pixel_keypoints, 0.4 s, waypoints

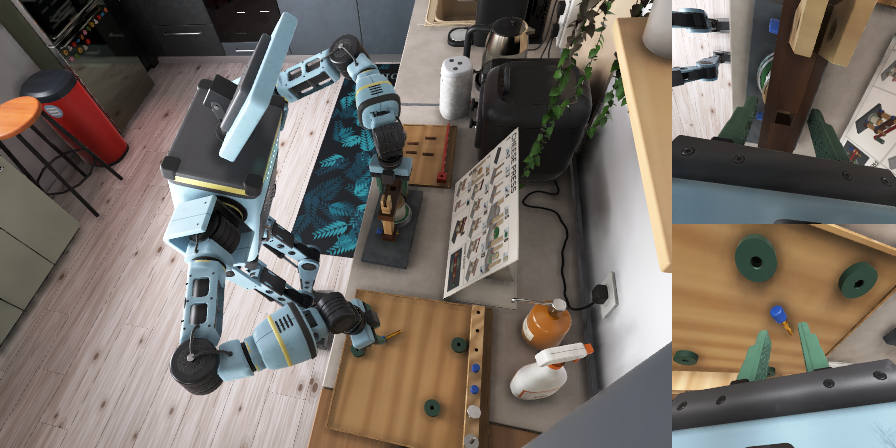R 108 284 1093, 52 41 75, -25 -77 59, 34. L 169 -103 1247, 17 57 80, 94 15 -30, 60. Base. Camera 2028, -17 -56 -81

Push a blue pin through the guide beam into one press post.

R520655522544684521537657521 L553406500569450500542445500
